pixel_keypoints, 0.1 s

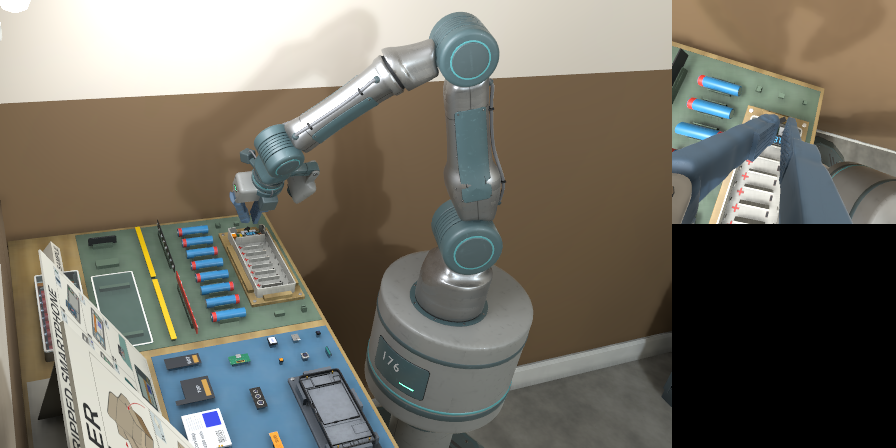R -178 -19 1605, -29 47 83, 92 -11 38, 8. Base. Camera 958, 13 -82 -55

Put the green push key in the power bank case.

R423441500404485500419482501 B500500500
